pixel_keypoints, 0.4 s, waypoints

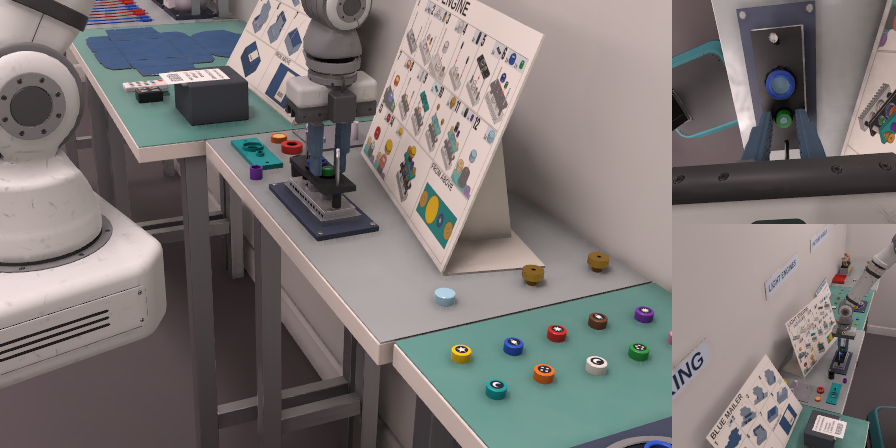R -11 -82 1127, -5 88 48, 92 -15 37, 24. Base. Camera 481, 2 -91 -42

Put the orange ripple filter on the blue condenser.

R481243523458373519497366523 B500500500
